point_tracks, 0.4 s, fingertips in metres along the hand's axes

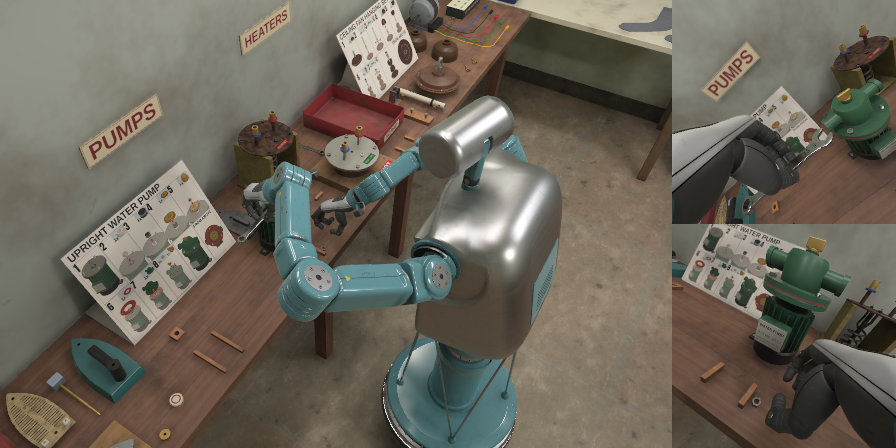R -29 24 1721, -21 84 50, -87 -39 29, 11, tips 17 28 107, 18 65 108, 6 43 75. L -185 -20 1417, -4 65 76, 86 41 -31, 8, tips 16 -35 124, 24 -58 125, 6 -58 125. Base. Camera 1347, 0 -67 -74
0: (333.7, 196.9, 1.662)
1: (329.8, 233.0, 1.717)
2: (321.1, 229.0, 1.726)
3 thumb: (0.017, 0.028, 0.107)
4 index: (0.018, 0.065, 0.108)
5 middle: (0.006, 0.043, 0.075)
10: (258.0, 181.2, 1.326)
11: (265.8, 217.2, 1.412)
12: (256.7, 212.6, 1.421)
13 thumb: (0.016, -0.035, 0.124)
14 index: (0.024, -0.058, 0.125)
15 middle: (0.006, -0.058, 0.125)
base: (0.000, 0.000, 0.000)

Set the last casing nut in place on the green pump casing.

0: (331.4, 204.2, 1.678)
1: (328.3, 240.7, 1.728)
2: (319.7, 236.9, 1.738)
3 thumb: (0.017, 0.028, 0.106)
4 index: (0.018, 0.066, 0.108)
10: (252.8, 176.6, 1.305)
11: (259.5, 212.9, 1.393)
12: (252.9, 209.7, 1.399)
13 thumb: (0.017, -0.055, 0.116)
14 index: (0.022, -0.048, 0.121)
15 middle: (0.005, -0.047, 0.120)
